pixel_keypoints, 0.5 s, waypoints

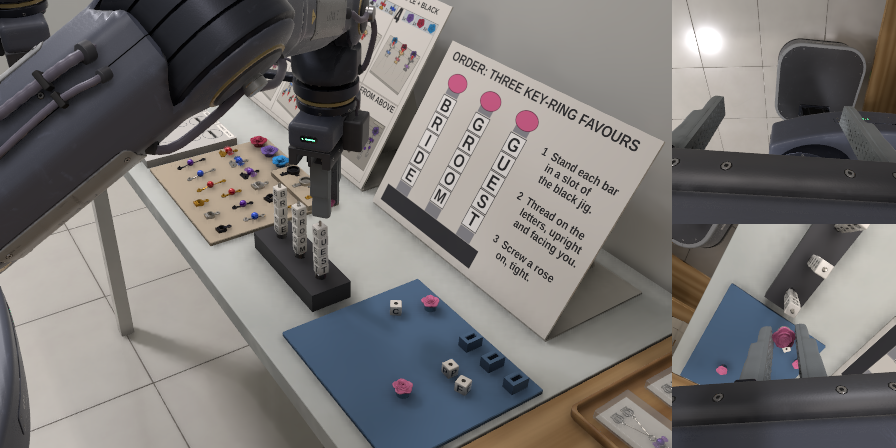R -12 -28 876, -1 83 56, 31 -53 79, 21. L -342 -130 880, 0 83 56, 42 51 -75, 110. Base. Camera 615, 0 -83 -56

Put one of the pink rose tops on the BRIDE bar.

R459288556466430563457420541 L183180500
